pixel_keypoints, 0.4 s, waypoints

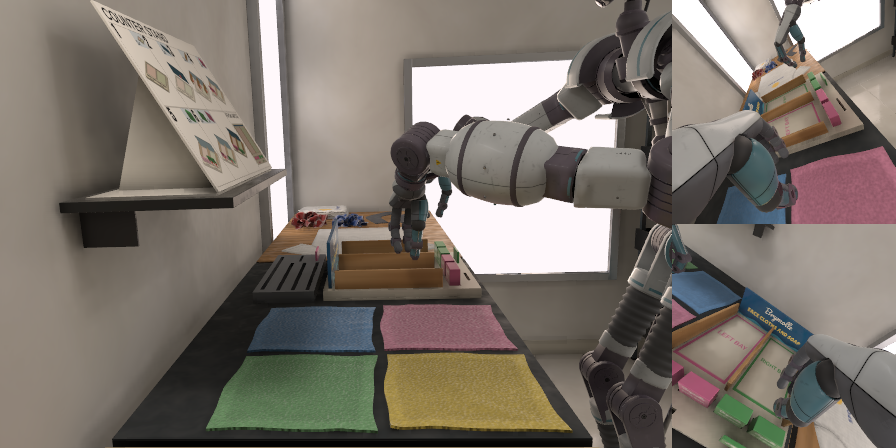R 284 -37 1568, 5 98 18, -100 5 4, 17, tips 21 40 153, 30 76 155, 6 76 154. L 164 52 1181, 3 98 18, 19 17 -97, 47, tips 21 -24 153, 30 -91 155, 5 -92 155. Base. Camera 434, -4 -98 -18

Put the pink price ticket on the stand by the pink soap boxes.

R537410518544469517535470518t500500500i500500500m500500500 L572453500578538498567528503t500500500i500500500m500500500 B500500500
